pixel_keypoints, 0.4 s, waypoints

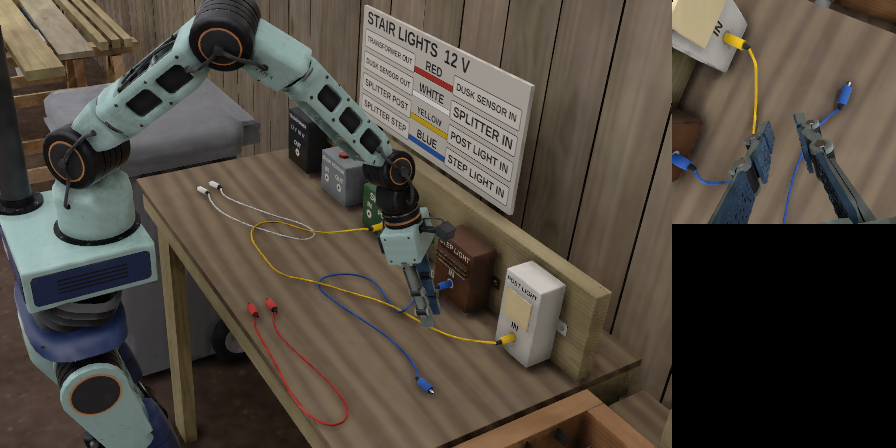R 166 153 1403, 28 87 40, -36 48 -80, 28. Base. Camera 1778, 3 -86 -51

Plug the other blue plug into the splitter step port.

R577575470599662459581679465 B500500500
